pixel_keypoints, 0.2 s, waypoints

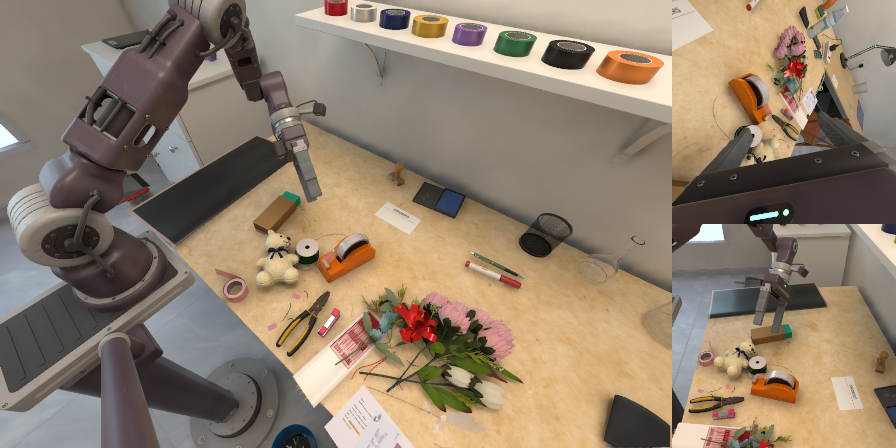R -53 -68 610, 33 94 6, 16 1 -99, 110. Camera 632, 0 -64 -77

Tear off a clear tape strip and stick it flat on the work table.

R458380499474459500478450500
